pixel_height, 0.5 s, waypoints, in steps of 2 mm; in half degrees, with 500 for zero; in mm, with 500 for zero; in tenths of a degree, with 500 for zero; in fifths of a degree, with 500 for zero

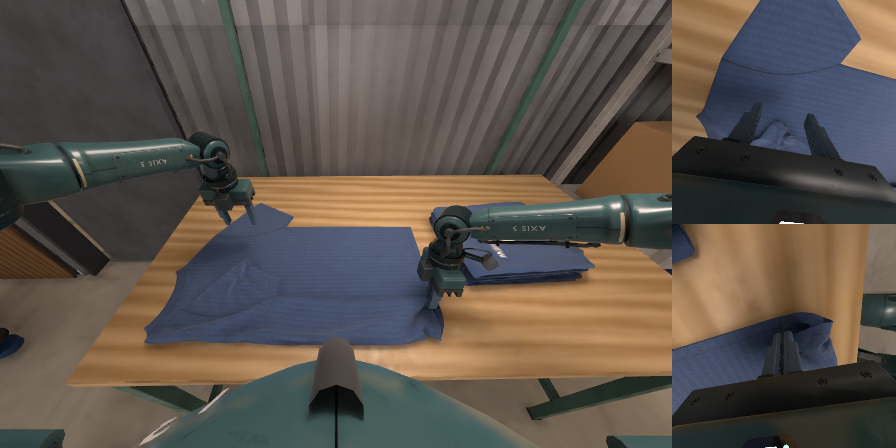R 226 500 269, 0 97 -24, 1 -24 -97, 2. L -261 416 465, 0 100 9, 100 0 1, 60. Base. Head 0 43. Camera 1329, 0 68 73, 100 0 0

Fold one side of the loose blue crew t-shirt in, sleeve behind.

R434297414467500499498 L240219457 B500500500
